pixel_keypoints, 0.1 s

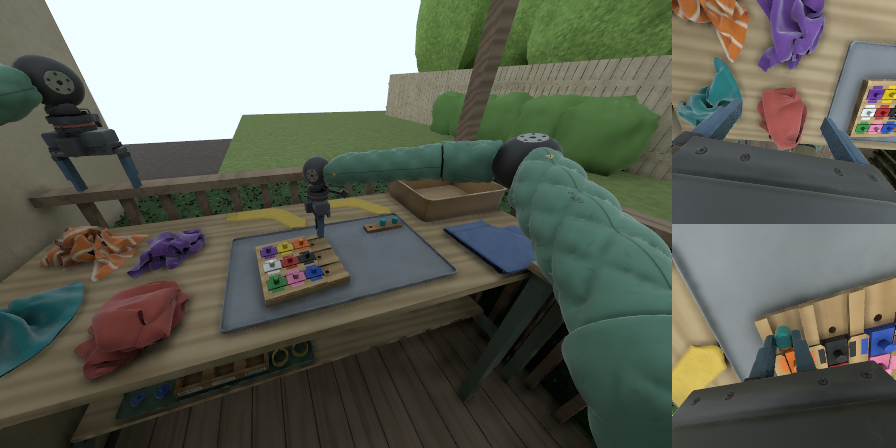R -57 17 785, 0 85 53, 32 50 -80, 23. L -552 -97 543, 0 85 53, 99 -8 14, 110. Camera 1314, 0 -85 -53

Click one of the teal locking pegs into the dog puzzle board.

R475464490476508479478513503 L244361499303437499243441499
